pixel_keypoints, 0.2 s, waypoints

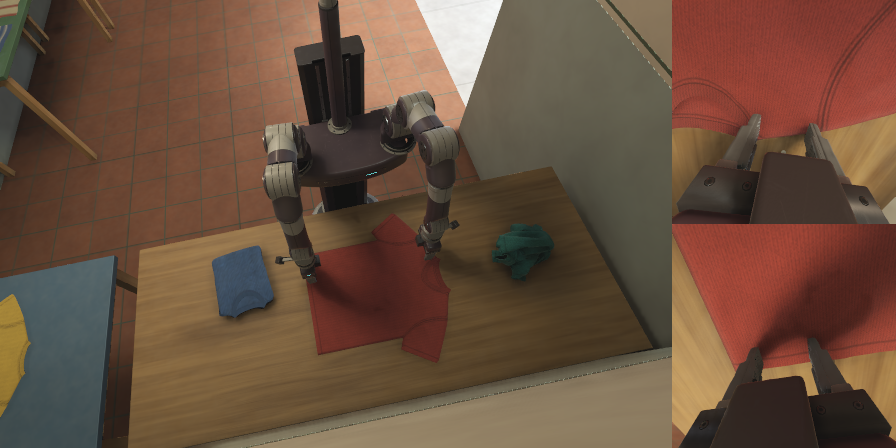R -93 175 1319, 7 43 90, 19 88 -44, 60. L 329 91 1320, 7 44 90, -20 -88 44, 59. Base. Camera 2073, -7 -43 -90

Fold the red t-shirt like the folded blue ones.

R469554502 L593517502 B500500500
